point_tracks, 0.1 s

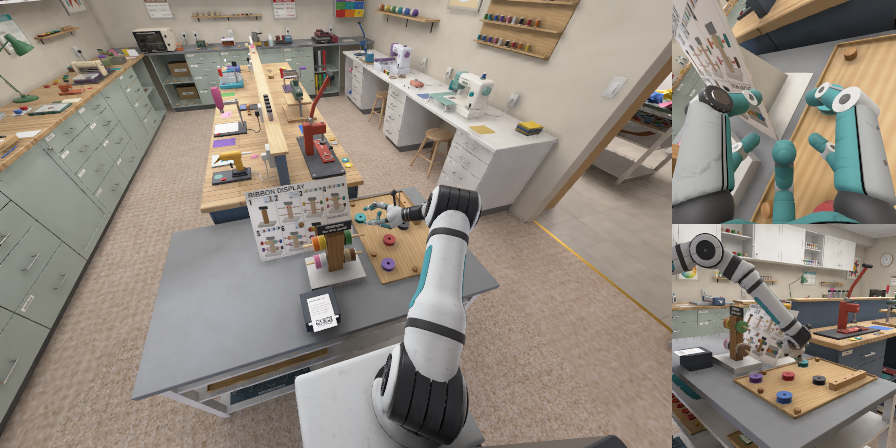R 154 -24 1064, -83 9 54, 40 77 50, 61, tips 0 -53 147, 50 -17 147, 24 33 146, 13 -17 94, -39 -12 147. Base. Camera 844, 0 -70 -71
0: (395.7, 214.8, 0.999)
1: (366.5, 210.4, 1.044)
2: (372.5, 224.5, 1.084)
3: (0.000, -0.053, 0.147)
4: (0.050, -0.017, 0.147)
5: (0.024, 0.033, 0.146)
6: (0.013, -0.017, 0.094)
7: (-0.039, -0.012, 0.147)
base: (0.000, 0.000, 0.000)

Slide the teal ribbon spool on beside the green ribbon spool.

0: (393.7, 211.6, 1.015)
1: (364.7, 208.9, 1.059)
2: (371.8, 221.0, 1.105)
4: (0.051, -0.017, 0.147)
6: (0.013, -0.017, 0.093)
7: (-0.039, -0.012, 0.146)
